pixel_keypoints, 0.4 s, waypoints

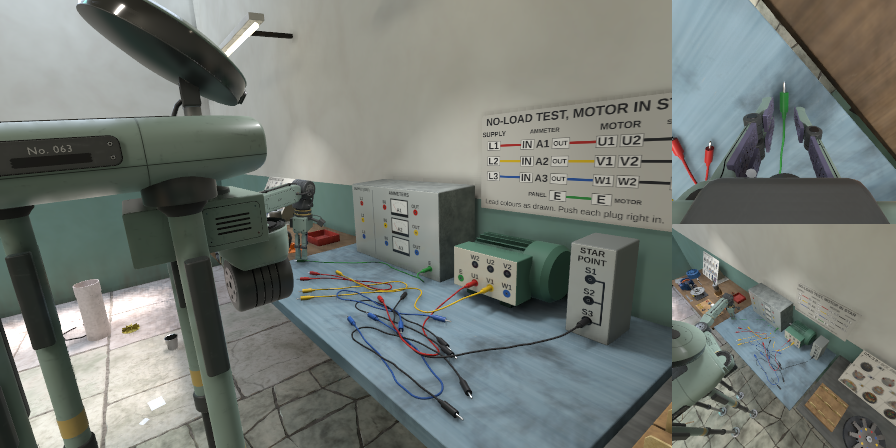R -125 111 1338, -2 97 25, 24 -24 94, 26. Base. Camera 437, -8 -97 -23

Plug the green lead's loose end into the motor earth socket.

R467503503465552503469546503
